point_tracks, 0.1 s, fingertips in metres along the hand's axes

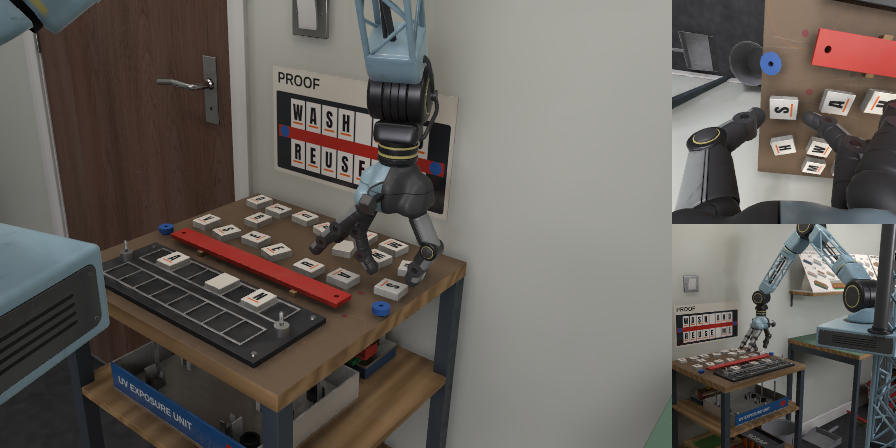R 88 68 1053, -1 92 39, -83 -23 51, 50, tips 0 -37 176, 30 124 157, 0 36 178, -30 123 158. Base. Camera 524, 2 -92 -40
0: (394.6, 195.3, 1.006)
1: (410.5, 272.2, 1.035)
2: (371.8, 260.6, 1.071)
3 thumb: (0.000, -0.037, 0.176)
4 index: (0.030, 0.124, 0.157)
5 middle: (0.000, 0.036, 0.178)
6 ring: (-0.030, 0.123, 0.158)
base: (0.000, 0.000, 0.000)

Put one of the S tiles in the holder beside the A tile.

0: (394.7, 198.3, 1.007)
1: (409.9, 274.9, 1.037)
2: (372.6, 263.6, 1.071)
3 thumb: (0.000, -0.036, 0.176)
5 middle: (0.000, 0.034, 0.178)
6 ring: (-0.030, 0.124, 0.157)
